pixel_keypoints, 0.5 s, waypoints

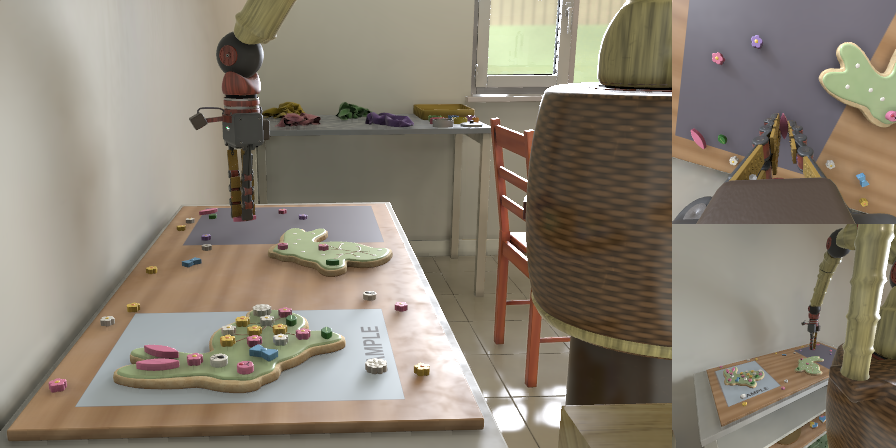R -169 -29 1295, 0 97 26, 42 23 -88, 12. Base. Camera 353, -1 -97 -25

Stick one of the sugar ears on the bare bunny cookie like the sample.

R425369476422466472432469481
